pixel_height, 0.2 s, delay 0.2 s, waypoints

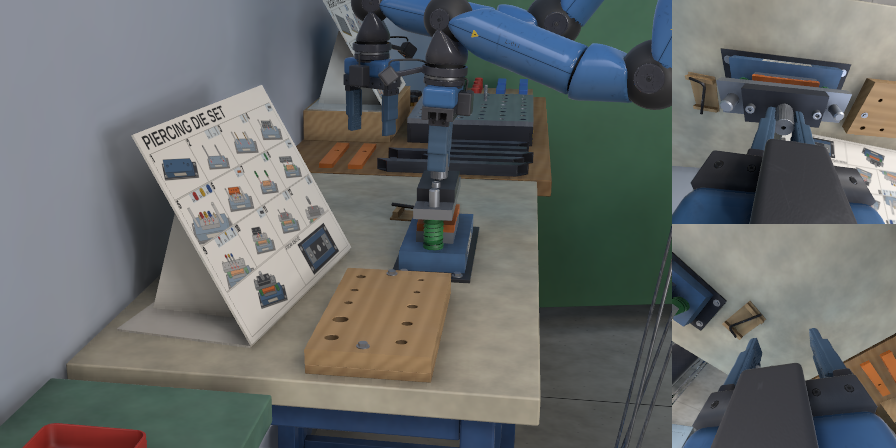R 63 356 1843, 0 100 0, -75 0 66, 70. L 160 361 1573, -4 100 1, -26 0 -97, 26. Base. Camera 513, 0 28 96, 100 1 0

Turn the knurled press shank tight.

R370125157 L437160152500500500508 B500500500
